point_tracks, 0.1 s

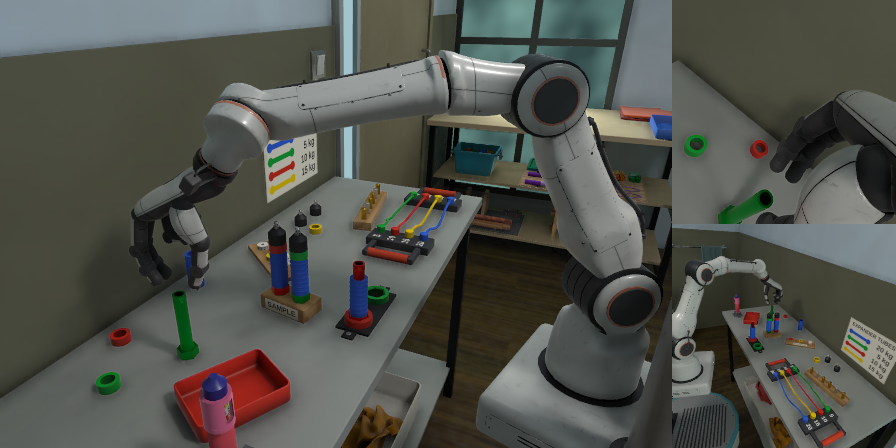R -261 83 814, 0 91 41, -94 -14 31, 45, tips 22 33 176, 33 100 178, 9 100 178, -14 57 94, -30 55 84. Base. Camera 567, -1 -91 -41
0: (165.4, 205.8, 0.765)
1: (192.7, 277.1, 0.804)
2: (159.4, 270.2, 0.824)
3: (0.022, 0.033, 0.176)
4: (0.033, 0.100, 0.178)
5: (0.009, 0.100, 0.178)
6: (-0.014, 0.057, 0.094)
7: (-0.030, 0.055, 0.084)
base: (0.000, 0.000, 0.000)

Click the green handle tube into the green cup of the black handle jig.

0: (166.9, 212.3, 0.770)
1: (191.7, 282.4, 0.811)
2: (163.1, 276.4, 0.828)
3: (0.022, 0.037, 0.176)
4: (0.033, 0.095, 0.178)
5: (0.009, 0.095, 0.178)
6: (-0.014, 0.057, 0.093)
